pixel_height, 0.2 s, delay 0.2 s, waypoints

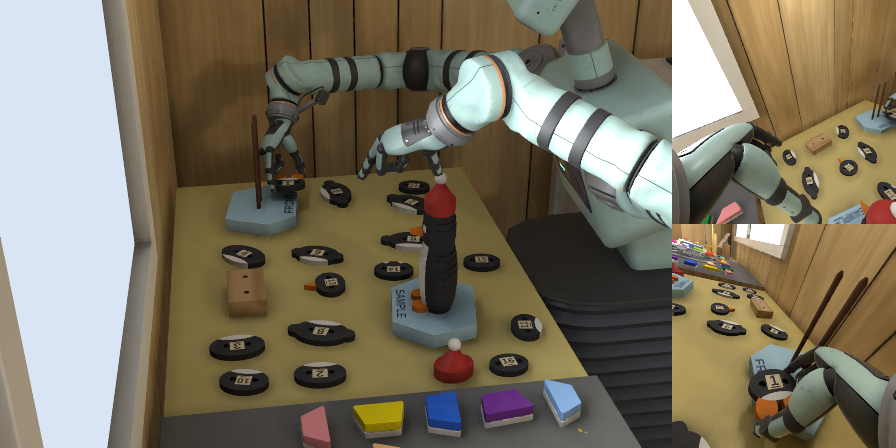R -111 747 1669, 30 91 -27, -67 0 -74, 44, tips 13 1 104, 13 79 106, 5 37 54. L 72 514 1164, -3 87 50, 100 0 7, 61, tips 13 11 103, 13 -89 104, 5 -36 63. Base. Camera 805, -1 45 89, 100 2 0

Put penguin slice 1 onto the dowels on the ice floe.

R303142098499539500485t500510500i500490501m500500499 L399171291500500500501t500500500i501500500m500500500 B500499500
